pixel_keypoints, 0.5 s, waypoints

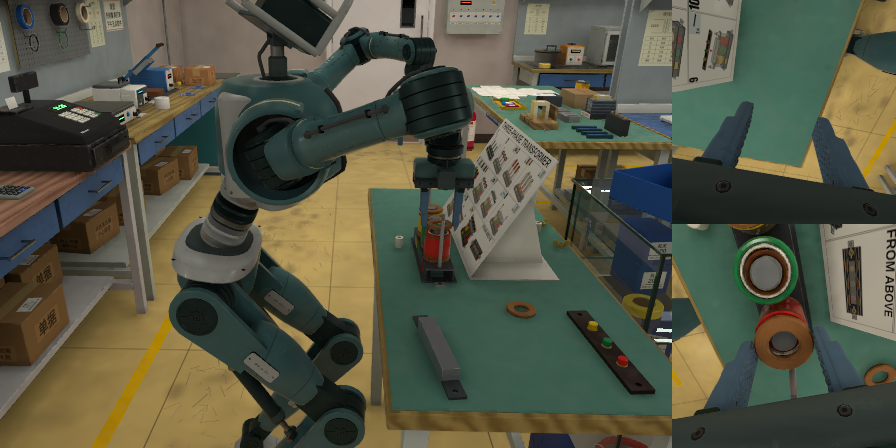R 206 -8 1123, 0 93 37, 100 1 -3, 51. L 190 -205 1385, -1 93 38, -100 -2 2, 55. Base. Camera 525, 0 -93 -37

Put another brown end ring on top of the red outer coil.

R606413504585499503618500504
